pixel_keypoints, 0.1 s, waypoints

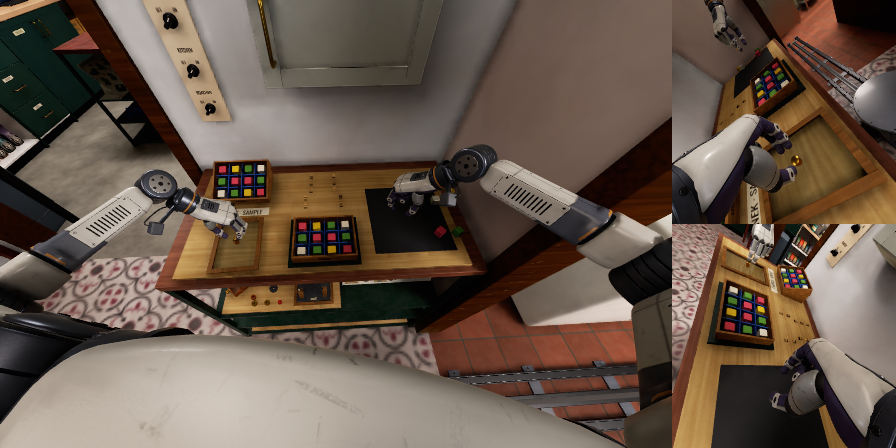R 186 -43 649, 0 58 81, -88 -39 28, 18, tips 15 24 125, 15 70 126, 6 43 74, -10 40 66, -22 39 59. L -315 33 682, 0 58 81, -100 7 -5, 25, tips 14 -27 124, 24 -67 125, 7 -67 126, -10 -40 66, -21 -39 60. Base. Camera 643, 0 -58 -81

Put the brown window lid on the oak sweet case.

R580433509573481509563476506t500500500i500499500m500500499r500500500l500500500 L378477500386515499404513500t500500500i500499500m500500500r500500499l500500500 B500499500
